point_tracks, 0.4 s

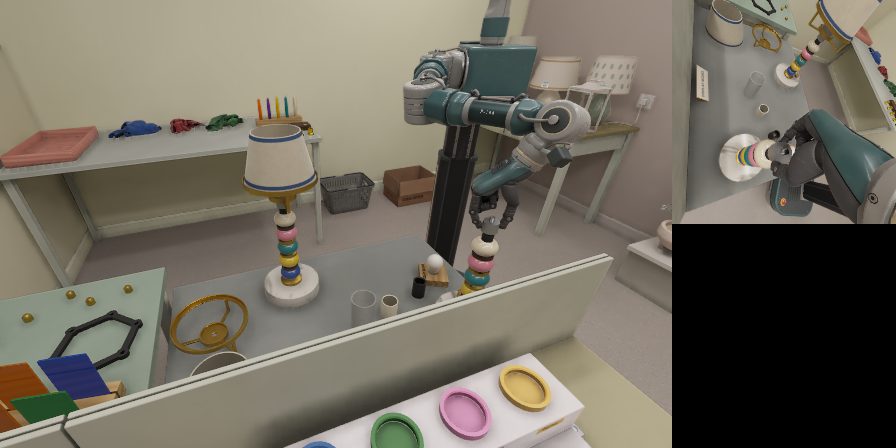R 326 -3 693, 17 87 47, -93 -2 37, 17, tips 16 25 124, 15 68 125, 7 45 63, -11 43 56, -22 42 51. Base. Camera 659, -1 -86 -52
0: (493.1, 168.0, 0.636)
1: (499.3, 221.9, 0.686)
2: (480.1, 221.6, 0.699)
3: (0.016, 0.025, 0.124)
4: (0.015, 0.068, 0.125)
5: (0.007, 0.045, 0.063)
6: (-0.011, 0.043, 0.056)
7: (-0.022, 0.042, 0.051)
base: (0.000, 0.000, 0.000)

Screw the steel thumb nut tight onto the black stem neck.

0: (494.1, 165.8, 0.643)
1: (494.7, 222.4, 0.685)
2: (484.6, 219.9, 0.700)
3: (0.017, 0.041, 0.120)
4: (0.018, 0.052, 0.121)
5: (0.007, 0.044, 0.064)
6: (-0.010, 0.043, 0.056)
7: (-0.021, 0.042, 0.051)
